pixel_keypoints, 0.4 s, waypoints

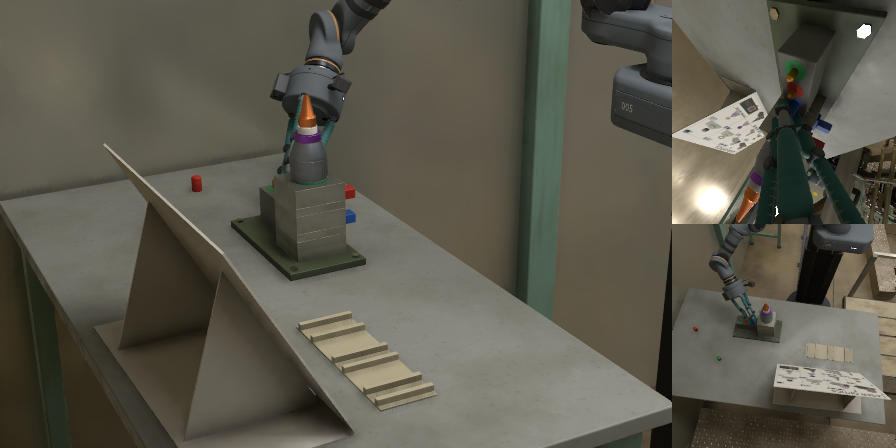R -74 -65 1812, -22 89 -40, 22 44 87, 23. Camera 719, -2 -93 -38

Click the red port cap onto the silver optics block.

R472340501449420497458445504
